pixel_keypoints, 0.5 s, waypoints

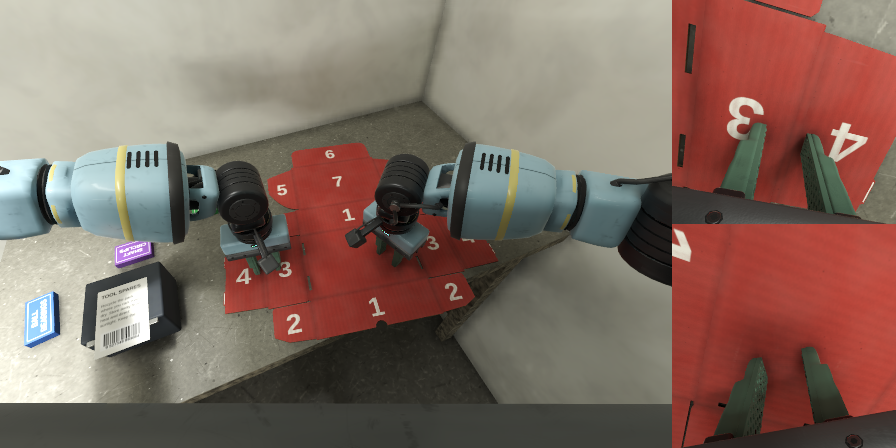R 109 62 624, 5 58 82, -70 -57 44, 30. L -138 83 608, 1 62 79, -97 19 -14, 30. Base. Head 0 52. Camera 545, 0 -62 -79

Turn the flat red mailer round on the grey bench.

R548531452552596450534564464 L405507514405561516433560507 E500499
